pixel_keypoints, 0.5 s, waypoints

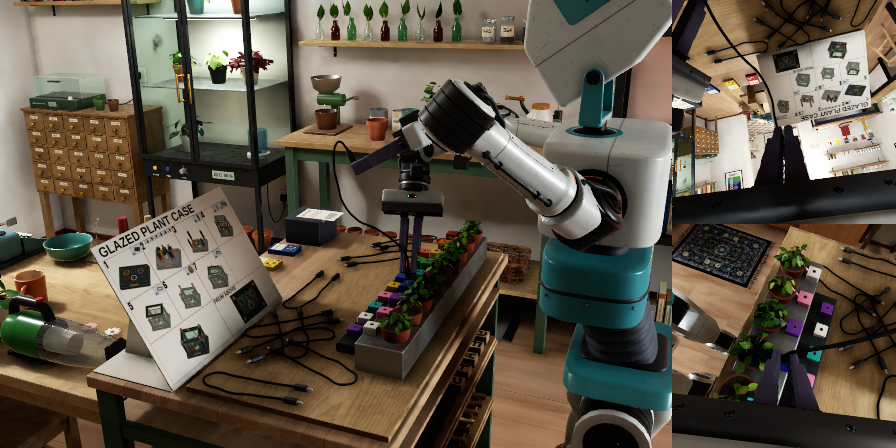R 154 93 1511, -9 98 -18, -97 -5 22, 11. L 48 -114 1401, -78 38 50, -44 24 -87, 4. Base. Camera 721, -3 -94 -33

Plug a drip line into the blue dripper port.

R575487502575568502566568501 L573374500521414502524412498 B500500500
